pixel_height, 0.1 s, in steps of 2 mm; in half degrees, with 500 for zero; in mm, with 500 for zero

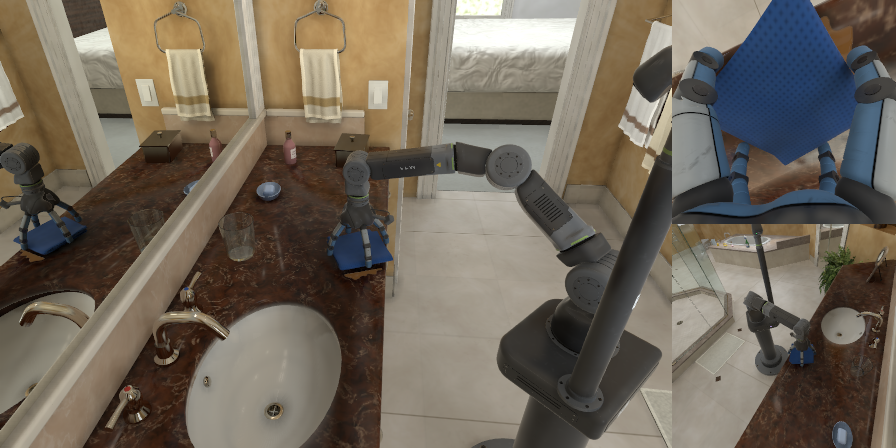R 44 769 1072, 0 100 0, -96 0 -29, 150, tips 0 -88 145, 90 0 144, 0 85 147, -87 0 146. Camera 1684, -1 54 84, 100 3 0

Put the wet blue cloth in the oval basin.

R357237474500482500490t500509503i487499505m500488503r514500504
